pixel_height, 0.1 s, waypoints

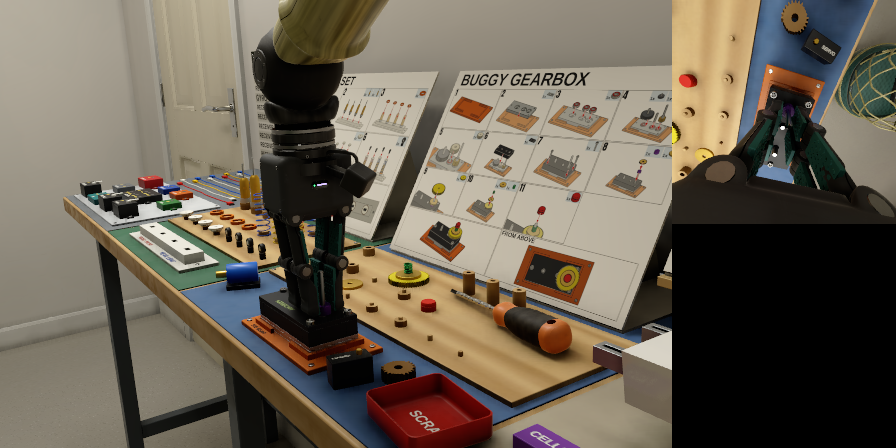R -37 236 678, 0 100 0, -87 0 -50, 15. Camera 291, -1 24 97, 100 6 0

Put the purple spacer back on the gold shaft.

R314291054500501499531
